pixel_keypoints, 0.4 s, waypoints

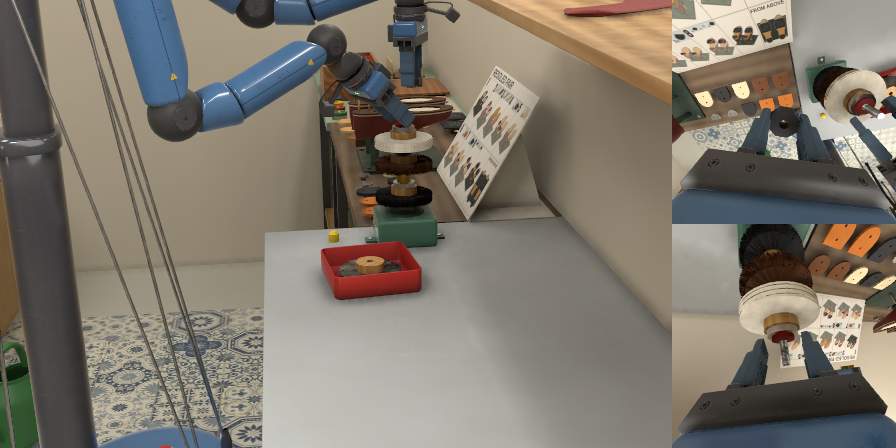R 124 -213 1966, 63 54 55, -50 -26 83, 48. L 158 -306 2090, 3 95 31, -35 31 -89, 38. Base. Camera 682, -4 -95 -32

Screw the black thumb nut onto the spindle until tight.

R503275471552338471534329472 L568202458563295461573289456 B500500500
